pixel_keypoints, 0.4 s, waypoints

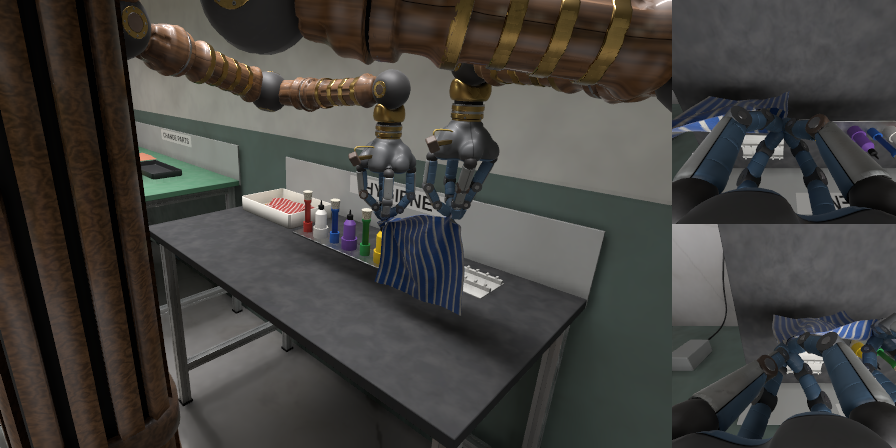R 243 -28 835, -2 94 33, 2 -33 94, 0, tips 0 0 179, 16 4 174, 3 10 169, -8 9 183. L 113 -24 978, -2 94 33, -100 -3 1, 0, tips 0 4 175, 12 -1 170, 0 -14 171, -14 -4 176. Base. Camera 529, 2 -94 -33

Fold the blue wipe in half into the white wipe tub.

R625391501618481500616476500t500532477i468495475m497481486r551491459 L549409500542483500550483500t500477482i481501486m500523484r535504472 B501595500
